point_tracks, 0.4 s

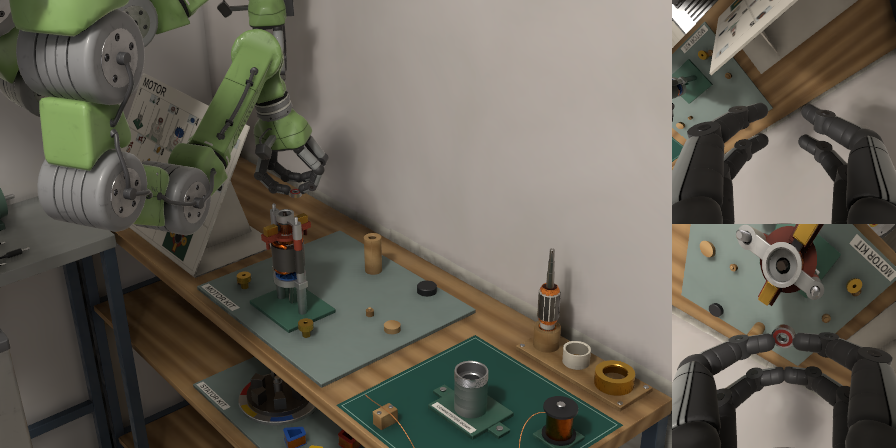R -63 -62 1694, 25 81 53, -93 4 37, 15, tips 18 -15 131, 18 16 131, -18 6 131, -18 -7 130. L -121 -291 1858, 5 89 46, -1 -46 89, 33, tips 18 25 146, 18 -24 146, -18 -25 147, -18 24 147. Base. Camera 927, -5 -89 -46
0: (279.5, 127.0, 1.630)
1: (308.0, 186.5, 1.687)
2: (289.5, 187.6, 1.700)
3: (0.018, -0.015, 0.131)
4: (0.018, 0.016, 0.131)
5: (-0.018, 0.006, 0.131)
6: (-0.018, -0.007, 0.130)
10: (266.0, 6.6, 1.803)
11: (272.0, 64.8, 1.881)
12: (270.7, 73.7, 1.834)
13: (0.018, 0.025, 0.146)
14: (0.018, -0.024, 0.146)
15: (-0.018, -0.025, 0.147)
16: (-0.018, 0.024, 0.147)
base: (0.000, 0.000, 0.000)

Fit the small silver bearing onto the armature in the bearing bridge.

0: (265.8, 127.2, 1.579)
1: (293.5, 189.0, 1.636)
2: (282.8, 190.0, 1.644)
3: (0.018, -0.011, 0.129)
4: (0.018, 0.011, 0.129)
5: (-0.018, 0.002, 0.129)
6: (-0.018, -0.003, 0.129)
10: (265.9, 6.5, 1.802)
11: (271.9, 64.8, 1.881)
12: (270.6, 73.7, 1.834)
14: (0.018, -0.025, 0.146)
15: (-0.018, -0.024, 0.147)
16: (-0.018, 0.024, 0.146)
